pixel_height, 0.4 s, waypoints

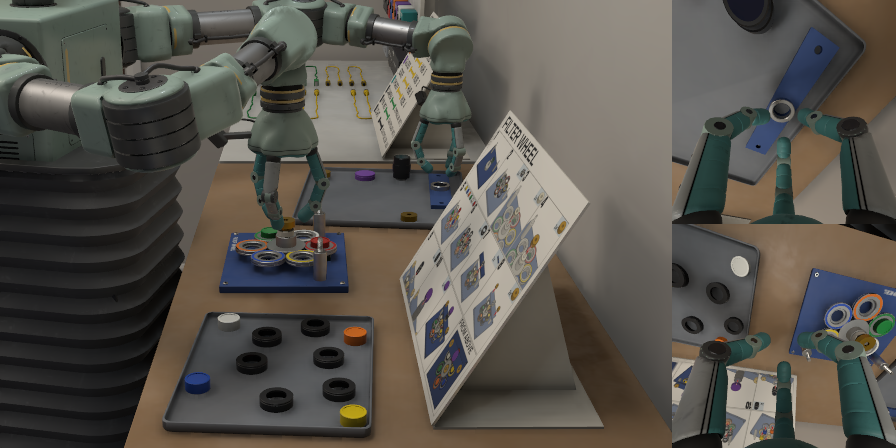R -68 438 1282, 0 100 0, 29 0 96, 37, tips 0 -26 146, 23 13 146, -23 13 146. L 210 515 1796, 0 100 0, 56 0 83, 37, tips 0 27 147, 23 -13 146, -22 -13 146. Base. Camera 573, 0 33 94, 100 -1 0

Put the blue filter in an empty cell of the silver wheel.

R238273107499521501500t500500500i500500500m500499500 L442165058500500500501t500500500i500500500m500500500 B500500500
